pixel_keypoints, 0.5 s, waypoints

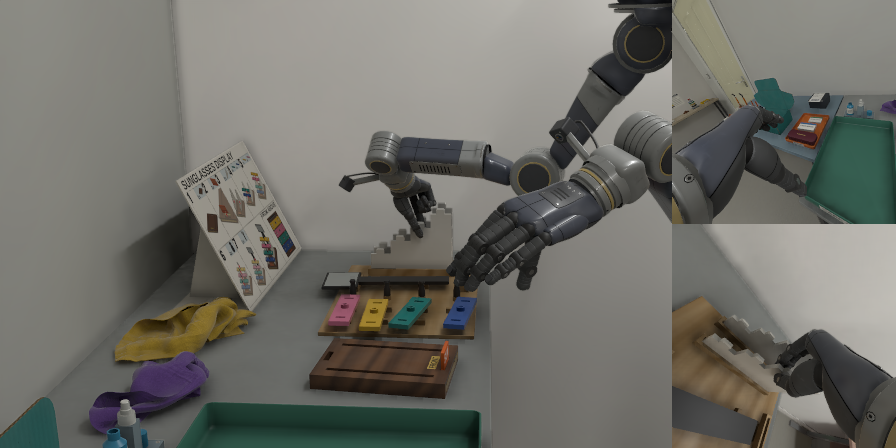R 178 13 1972, 39 89 24, 15 -32 94, 2, tips 15 37 124, 23 54 125, 7 54 125, -10 40 60, -21 40 54. L 181 59 1062, -44 84 32, 75 15 64, 96, tips 15 12 123, 21 -106 124, 4 -106 125, -13 -107 122, -28 -104 102. Base. Camera 1438, -4 -97 -26

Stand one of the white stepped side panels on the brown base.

R559400486579478488580475485t501517494i498492497m499492496r500501496l500500498 L708443500 B500500500
